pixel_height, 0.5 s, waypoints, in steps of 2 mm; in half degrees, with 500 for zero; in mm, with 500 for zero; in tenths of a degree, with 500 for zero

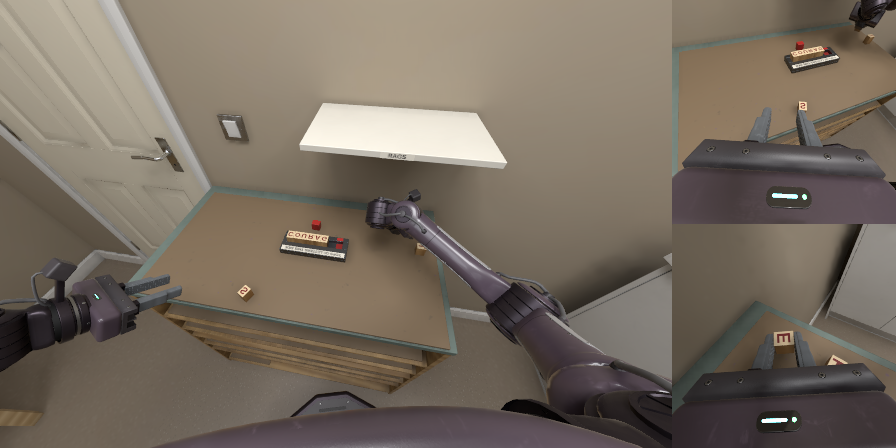R 268 539 493, 74 58 35, 43 0 -90, 27. L -348 431 220, 47 58 67, 82 0 -57, 36. Base. Camera 1479, 0 74 68, 100 0 0

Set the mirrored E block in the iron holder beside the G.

R413215493500470499496 B500500500
